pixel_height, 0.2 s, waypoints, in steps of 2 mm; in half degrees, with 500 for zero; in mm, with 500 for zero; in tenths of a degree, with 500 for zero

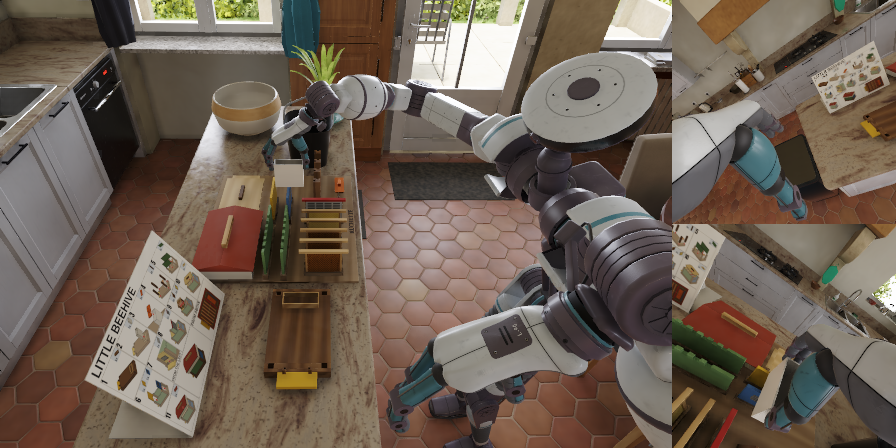R -146 806 1209, 0 100 0, -100 0 -1, 91, tips 21 0 153, 30 111 154, 6 112 154. L 153 494 248, 0 100 0, 99 0 14, 119, tips 21 14 152, 30 -130 154, 6 -130 154. Base. Camera 1986, 1 66 75, 100 -2 0

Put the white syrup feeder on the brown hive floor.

R288173592500500500485t500514501i500489500m500496500 L457398746 B500500500
